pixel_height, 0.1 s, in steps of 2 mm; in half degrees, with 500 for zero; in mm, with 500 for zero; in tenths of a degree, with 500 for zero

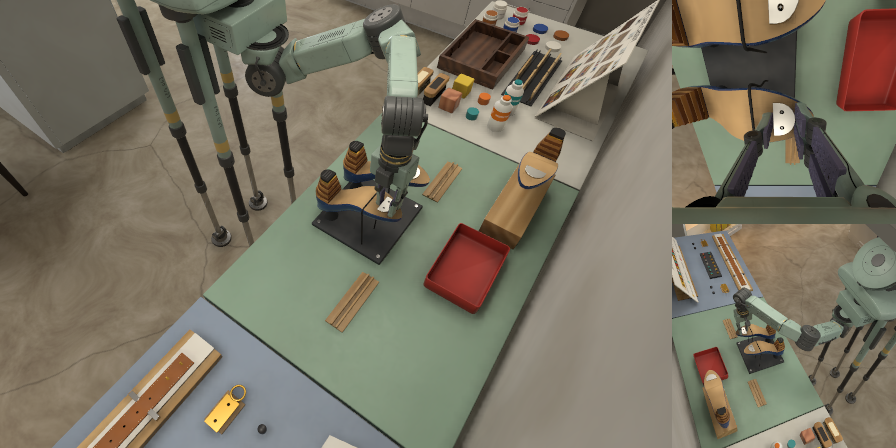R 117 743 589, 0 100 0, 81 0 -59, 27. Base. Camera 1732, 0 82 58, 100 0 0

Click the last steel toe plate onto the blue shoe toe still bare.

R387201494500500500515 B500500500
